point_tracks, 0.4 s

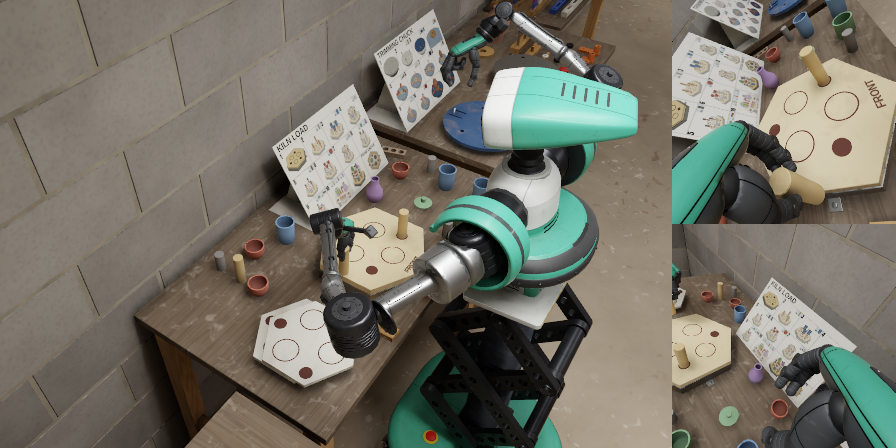R 359 -411 1793, -2 92 40, -100 -5 7, 42, tips 15 18 124, 24 75 125, 6 75 126, -10 41 66, -22 39 59. L 21 72 1616, 0 74 68, -26 65 -71, 21, tips 15 -27 124, 24 -63 125, 7 -63 125, -10 -42 57, -22 -42 51. Base. Camera 1322, -1 -73 -68
0: (463.5, 37.9, 1.745)
1: (470.0, 81.3, 1.791)
2: (448.4, 80.5, 1.795)
3: (0.015, 0.018, 0.124)
4: (0.024, 0.075, 0.125)
5: (0.006, 0.075, 0.126)
6: (-0.010, 0.041, 0.066)
7: (-0.022, 0.039, 0.059)
10: (343.2, 216.3, 1.535)
11: (341.0, 256.0, 1.601)
12: (344.9, 245.2, 1.630)
13: (0.015, -0.027, 0.124)
14: (0.024, -0.063, 0.125)
15: (0.007, -0.063, 0.125)
16: (-0.010, -0.042, 0.057)
17: (-0.022, -0.042, 0.051)
base: (0.000, 0.000, 0.000)

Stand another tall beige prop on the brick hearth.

0: (463.5, 38.0, 1.746)
1: (470.0, 81.3, 1.791)
2: (448.4, 80.6, 1.795)
3: (0.016, 0.019, 0.124)
5: (0.006, 0.075, 0.125)
7: (-0.021, 0.039, 0.059)
10: (373.2, 209.0, 1.554)
11: (370.4, 246.3, 1.627)
12: (373.3, 239.7, 1.645)
13: (0.016, -0.041, 0.120)
14: (0.023, -0.057, 0.124)
15: (0.006, -0.056, 0.122)
16: (-0.011, -0.043, 0.056)
17: (-0.021, -0.041, 0.051)
